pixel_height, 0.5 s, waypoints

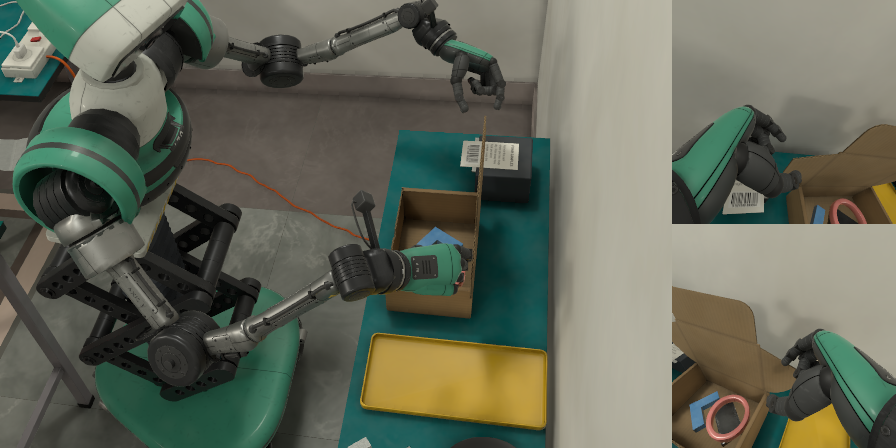R 82 1006 796, 19 79 58, 98 -17 -10, 29, tips 15 16 125, 15 77 125, 7 43 74, -10 40 66, -21 39 60. L 182 1002 1161, 2 55 -83, -100 1 -2, 29, tips 15 -16 124, 15 -77 125, 6 -44 74, -10 -40 66, -22 -39 59. Base. Camera 1236, -7 75 66, 100 9 0

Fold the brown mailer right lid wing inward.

R463279231541529509501t500500500i500500500m500500500r500501499l500500500 L480103234500500500499t500500500i500500499m500501500r499500500l500500500
